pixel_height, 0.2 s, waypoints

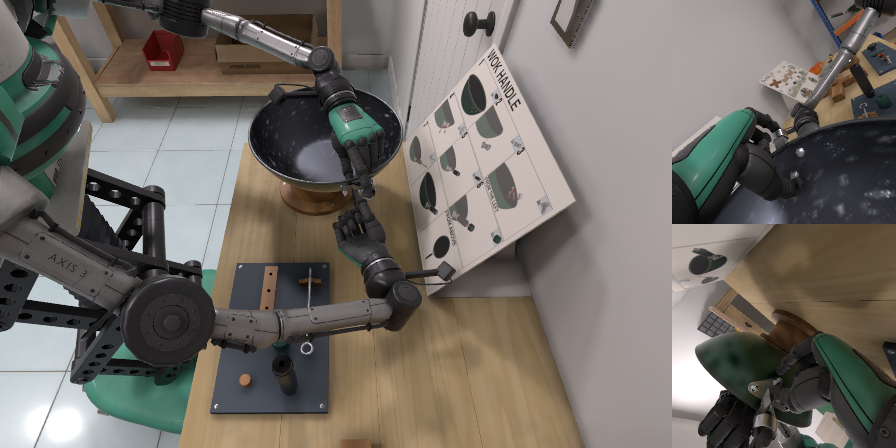R 32 536 493, -27 -55 79, -19 83 52, 6, tips 14 32 124, 19 62 125, 7 44 74, -10 41 66, -22 40 59. L 33 502 490, 19 87 -47, -32 50 80, 44, tips 15 -9 125, 15 -92 125, 6 -45 63, -10 -43 56, -22 -42 51. Base. Camera 646, -1 78 62, 100 1 0

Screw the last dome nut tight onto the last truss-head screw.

R355195110500500500494t489505500i509494500m500500500r500500499l500500500 L356184143500500500485t502482499i501514501m500501500r500500500l501501500
